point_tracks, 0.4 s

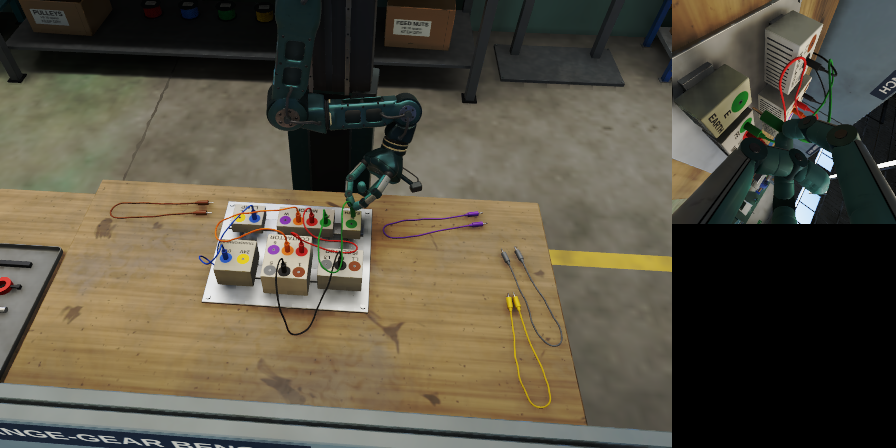R 45 -44 1224, -58 80 -16, -32 -40 -86, 14, tips 0 30 107, 7 4 149, -7 4 149. Base. Camera 1866, 0 -63 -77
0: (384.2, 163.0, 1.243)
1: (356.5, 206.9, 1.238)
2: (352.3, 200.5, 1.209)
3: (0.000, 0.030, 0.107)
4: (0.007, 0.004, 0.149)
5: (-0.007, 0.004, 0.149)
base: (0.000, 0.000, 0.000)

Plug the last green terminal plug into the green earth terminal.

0: (383.9, 166.2, 1.250)
1: (355.5, 208.7, 1.240)
2: (352.9, 205.0, 1.223)
3: (0.000, 0.029, 0.107)
4: (-0.001, 0.000, 0.144)
5: (0.000, 0.000, 0.144)
